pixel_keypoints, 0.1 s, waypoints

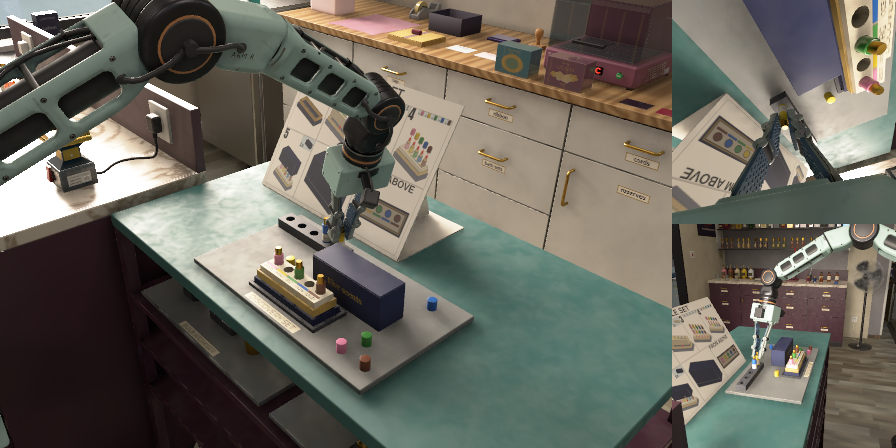R 10 9 1123, -16 65 74, -90 22 -39, 14. Camera 645, 1 -87 -50

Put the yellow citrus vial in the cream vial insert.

R516405481511477481497482484
